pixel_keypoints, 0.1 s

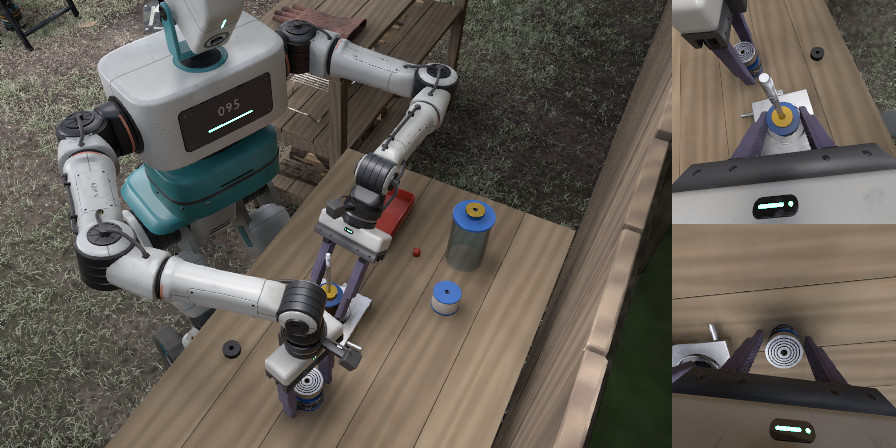R -49 290 1085, 0 67 75, -68 55 -49, 76. L -17 144 1166, -34 89 30, -81 -44 39, 57. Base. Camera 1819, 0 -67 -74

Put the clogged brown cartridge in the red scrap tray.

R469696500490721500451777500 L512529500475601499506628501 B500500500
